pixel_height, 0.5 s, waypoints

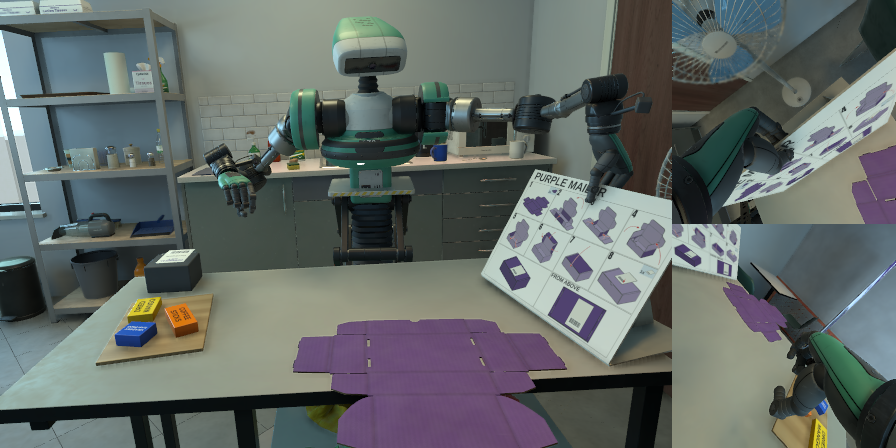R -240 263 1114, 17 94 -29, 49 -34 -81, 30, tips 16 16 107, 16 77 108, 6 44 74, -10 40 66, -21 39 60. L 529 209 901, -50 86 -6, -86 -50 -12, 0, tips 16 -39 124, 22 -51 125, 5 -51 124, -13 -48 122, -27 -49 109. Base. Camera 456, -1 25 97, 100 5 0

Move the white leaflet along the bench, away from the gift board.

R248216193500501500501t500500500i499500499m500500500r500500500l500500500 L596199246500499499500t502467482i497518491m500507496r502508496l501501500 B500500500
